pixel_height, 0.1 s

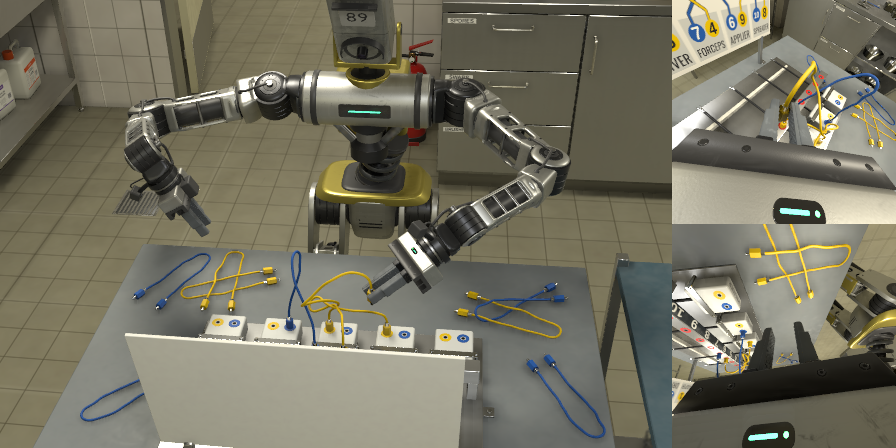R -322 1039 1505, 48 88 2, -3 -1 100, 28. L 32 994 1207, -83 47 -31, -36 -2 93, 14. Base. Camera 1240, -2 57 82, 100 4 0

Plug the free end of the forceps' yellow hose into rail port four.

R202224202 L372314193498501501486 B500500500
